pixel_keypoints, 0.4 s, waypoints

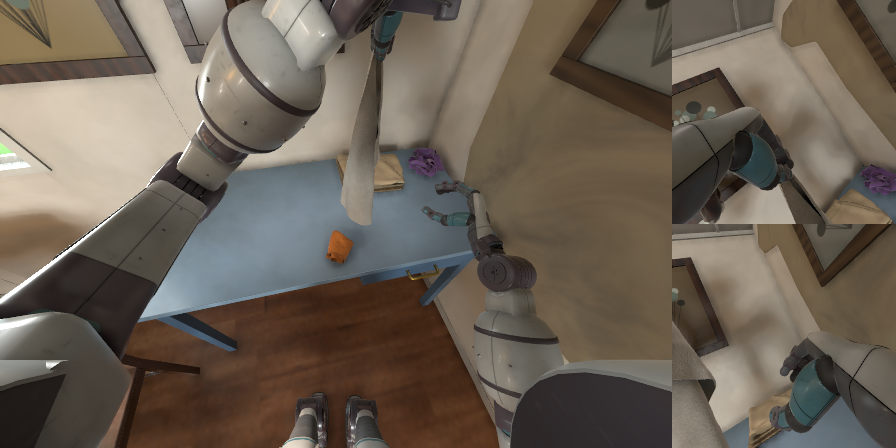R 287 -70 647, -63 -33 71, 56 -82 11, 55, tips 21 20 153, 30 96 155, 5 96 155. L 89 -339 424, 15 4 99, -19 98 -1, 0, tips 20 -47 154, 30 -59 154, 5 -63 155. Base. Head 0 52. Camera 1542, 0 -61 -79

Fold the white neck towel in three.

R625496499575480472593450481t500499500i500501500m500501500 L543126481536237487538222489t502490497i500505498m500505498 B500500500 E501500
